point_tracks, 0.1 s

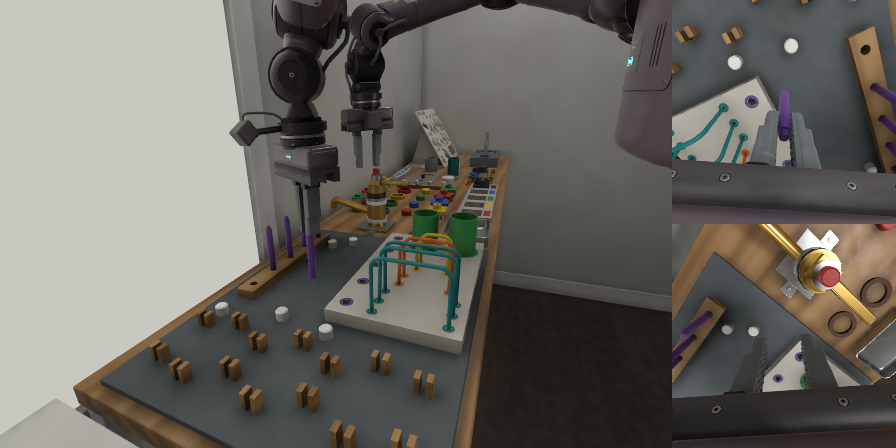R 75 -147 814, 5 94 33, 95 -15 29, 32. L -40 2 524, 5 94 33, -56 -25 79, 11. Base. Camera 327, -5 -94 -33
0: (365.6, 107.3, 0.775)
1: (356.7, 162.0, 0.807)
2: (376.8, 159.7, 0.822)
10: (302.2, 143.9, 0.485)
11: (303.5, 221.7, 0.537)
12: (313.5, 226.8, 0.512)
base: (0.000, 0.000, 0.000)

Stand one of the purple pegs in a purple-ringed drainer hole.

0: (365.6, 107.3, 0.774)
1: (356.7, 162.0, 0.807)
2: (376.8, 159.7, 0.822)
10: (331.1, 150.3, 0.469)
11: (332.1, 231.0, 0.516)
12: (339.7, 234.6, 0.500)
